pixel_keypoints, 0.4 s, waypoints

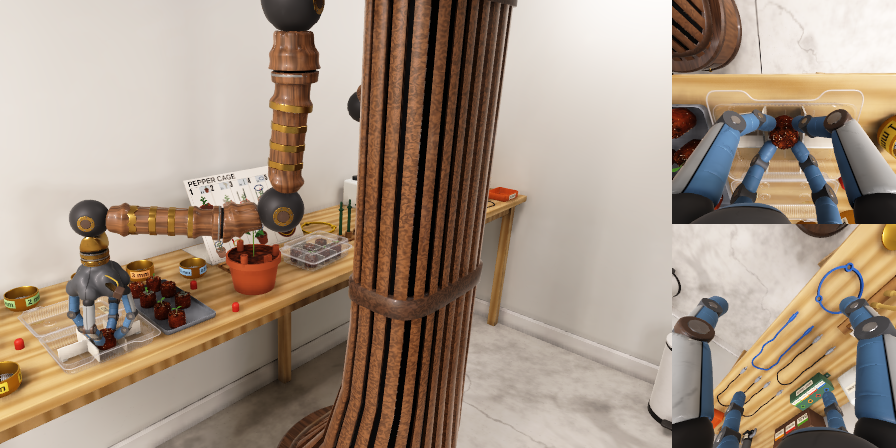R 448 -218 2027, -3 94 33, -68 -26 68, 195, tips 0 -110 179, 109 0 179, 0 109 179, -109 0 179. L -544 254 1191, -3 94 33, 2 33 -94, 39, tips 0 29 178, 29 0 179, 0 -29 179, -30 0 179. Base. Camera 702, 3 -94 -33

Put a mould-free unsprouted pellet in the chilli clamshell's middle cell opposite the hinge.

R613373500m500500500 L265595503265675500276653505t500501500i501500500m500498500r499500500 B499500500
